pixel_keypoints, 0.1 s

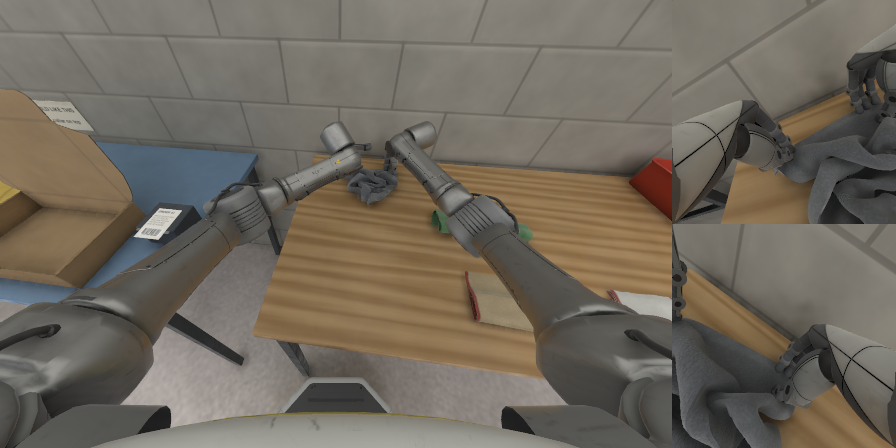R 211 -215 898, -12 64 76, -1 -77 64, 20, tips 15 31 134, 25 66 136, 7 68 135, -11 68 131. L 45 -219 853, 14 54 83, 2 84 -55, 0, tips 18 -49 134, 25 -56 136, 6 -59 135, -11 -51 131. Base. Head 0 49. Camera 553, 0 -66 -75

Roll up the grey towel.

R561380506551424509550417500t501505500i500494500m500496501r500495500 L507373501t504468482i496519490m500510495r500499500 B500500500
